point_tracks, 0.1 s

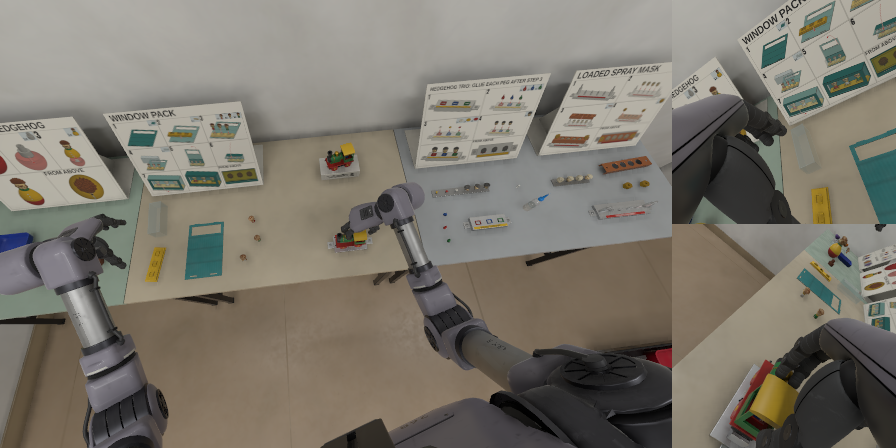R 78 30 827, 0 36 93, -99 13 -5, 51, tips 15 13 124, 23 80 125, 5 78 125, -11 40 64, -27 38 57. L -552 50 658, 0 36 93, 37 87 -34, 96, tips 15 12 123, 26 -106 124, 5 -106 125, -16 -106 122, -40 -102 103. Base. Camera 882, 0 -36 -93
0: (363.0, 218.4, 0.715)
1: (370.0, 230.9, 0.829)
2: (348.3, 233.9, 0.825)
3: (0.015, 0.013, 0.124)
4: (0.023, 0.080, 0.125)
5: (0.005, 0.078, 0.125)
6: (-0.011, 0.040, 0.064)
7: (-0.027, 0.038, 0.057)
10: (73.7, 226.2, 0.546)
11: (120.3, 263.5, 0.639)
12: (116.4, 222.8, 0.677)
13: (0.015, 0.012, 0.123)
14: (0.026, -0.106, 0.124)
15: (0.005, -0.106, 0.125)
16: (-0.016, -0.106, 0.122)
17: (-0.040, -0.102, 0.103)
base: (0.000, 0.000, 0.000)

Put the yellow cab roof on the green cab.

0: (362.8, 217.7, 0.711)
1: (370.1, 230.4, 0.824)
2: (347.9, 233.4, 0.821)
3: (0.014, 0.014, 0.124)
4: (0.024, 0.080, 0.125)
5: (0.005, 0.083, 0.126)
6: (-0.011, 0.041, 0.065)
7: (-0.027, 0.038, 0.059)
10: (73.5, 226.2, 0.546)
11: (120.2, 263.5, 0.638)
12: (116.2, 222.9, 0.677)
16: (-0.016, -0.105, 0.122)
